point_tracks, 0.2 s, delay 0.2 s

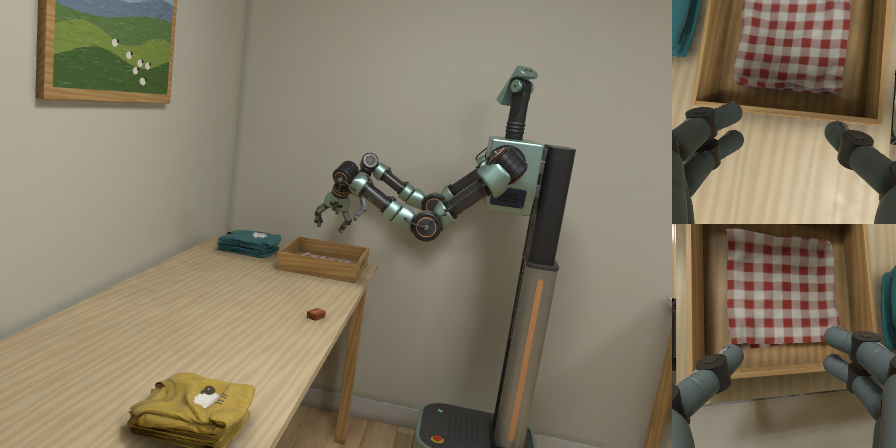R 43 -43 2524, -40 88 -25, -92 -37 13, 59, tips 0 -39 146, 12 37 147, -12 38 147. L -19 5 2244, -22 73 64, 94 34 -6, 61, tips 0 39 145, 12 -38 147, -12 -38 147. Base. Camera 646, 12 -97 -19
0: (357.4, 186.2, 2.553)
1: (354.9, 216.0, 2.519)
2: (336.7, 208.6, 2.529)
3: (0.000, -0.039, 0.146)
4: (0.012, 0.037, 0.147)
5: (-0.012, 0.038, 0.147)
10: (337.1, 198.8, 2.167)
11: (340.2, 228.1, 2.242)
12: (319.0, 220.5, 2.247)
13: (0.000, 0.039, 0.145)
14: (0.012, -0.038, 0.147)
15: (-0.012, -0.038, 0.147)
base: (0.000, 0.000, 0.000)

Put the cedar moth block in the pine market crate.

0: (357.4, 186.2, 2.553)
1: (355.0, 216.0, 2.518)
2: (336.6, 208.6, 2.529)
4: (0.012, 0.038, 0.147)
10: (332.1, 202.6, 2.091)
11: (334.1, 232.5, 2.169)
12: (310.6, 226.3, 2.158)
13: (0.000, 0.041, 0.145)
14: (0.012, -0.041, 0.147)
15: (-0.012, -0.040, 0.147)
